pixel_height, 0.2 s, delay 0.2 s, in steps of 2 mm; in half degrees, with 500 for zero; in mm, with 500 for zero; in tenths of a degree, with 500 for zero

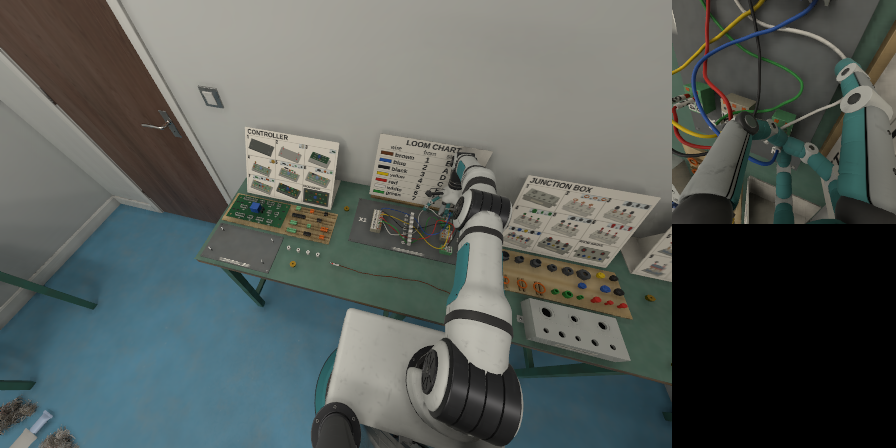R 477 861 610, 4 96 -27, 83 12 55, 1, tips 0 -7 133, 90 -29 145, 5 5 131, -7 9 134, -89 -29 145. Base. Camera 1761, 0 83 55, 100 0 0

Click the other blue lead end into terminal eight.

R444216444500500500499t500515486i500500500m493492491r510486486l499500500 B500500500
